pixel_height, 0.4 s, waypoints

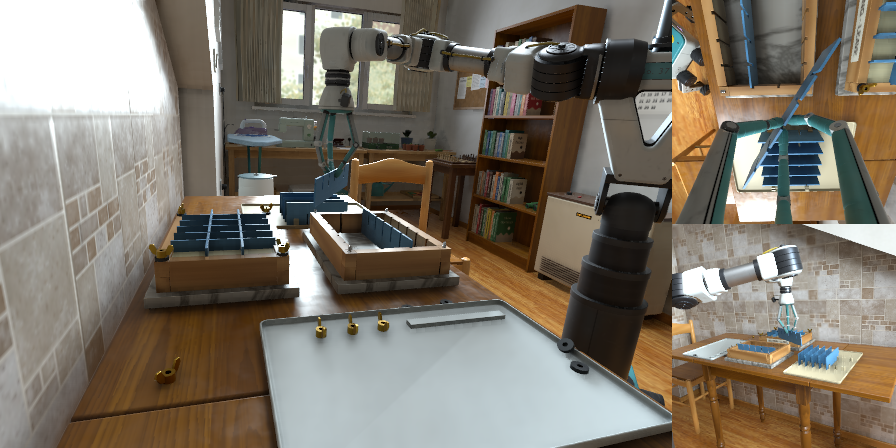R 0 125 960, 0 100 0, -96 0 28, 9, tips 0 -7 200, 11 6 200, -11 6 198. Base. Camera 288, 1 26 97, 100 -5 0

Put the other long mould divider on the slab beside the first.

R360193144499438498491t500504498i499497499m501497499 B500500500
